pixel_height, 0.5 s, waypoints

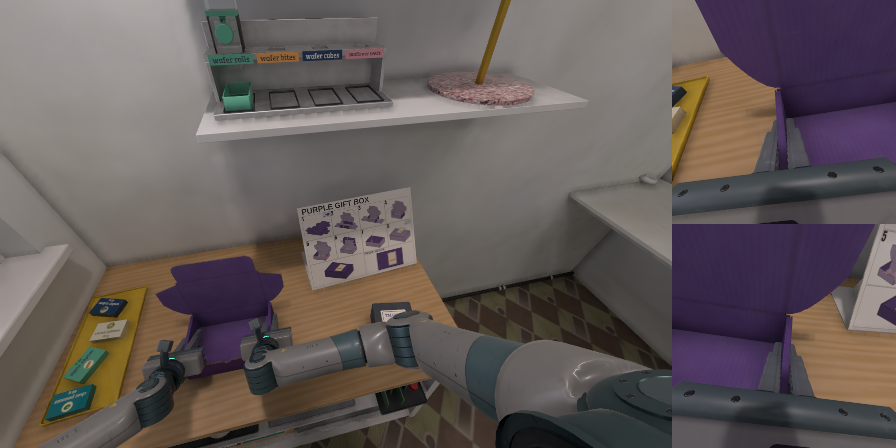R -203 793 420, -16 59 79, 98 0 20, 9. L -427 793 370, -17 57 81, 98 2 19, 9. Base. Camera 820, 0 67 74, 100 0 0

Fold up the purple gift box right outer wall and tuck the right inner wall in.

R271319018514501502497 L194334023503501502491 B500500500
